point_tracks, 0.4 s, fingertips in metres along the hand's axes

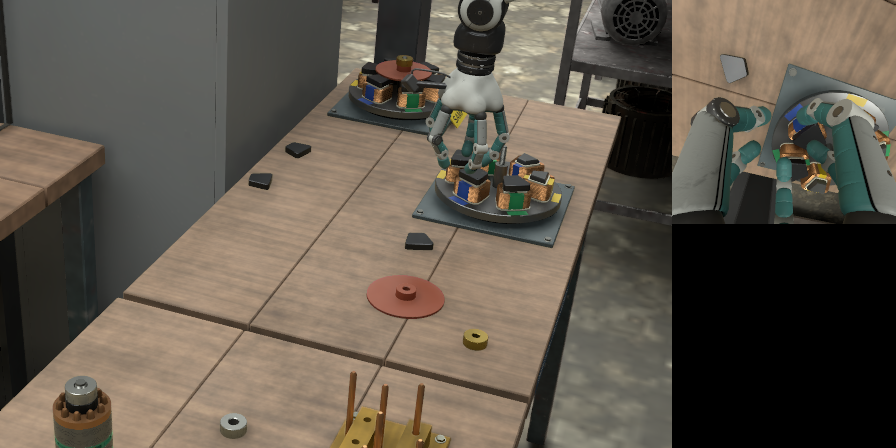R 206 -111 1760, -8 88 46, 83 -20 53, 54, tips 0 -35 146, 33 -11 146, 20 28 146, -20 28 146, -33 -11 146. Base. Camera 1707, 6 -88 -47
0: (471.1, 86.0, 1.705)
1: (443.6, 159.1, 1.741)
2: (478.2, 151.5, 1.780)
3 thumb: (0.000, -0.035, 0.146)
4 index: (0.033, -0.011, 0.146)
5 middle: (0.020, 0.028, 0.146)
6 ring: (-0.020, 0.028, 0.146)
7 little: (-0.033, -0.011, 0.146)
base: (0.000, 0.000, 0.000)

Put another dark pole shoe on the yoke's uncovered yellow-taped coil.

0: (440.5, 125.2, 1.673)
1: (411.5, 197.7, 1.713)
2: (451.7, 191.1, 1.745)
3 thumb: (0.000, -0.036, 0.146)
4 index: (0.034, -0.011, 0.146)
5 middle: (0.021, 0.029, 0.146)
6 ring: (-0.021, 0.029, 0.147)
7 little: (-0.034, -0.010, 0.146)
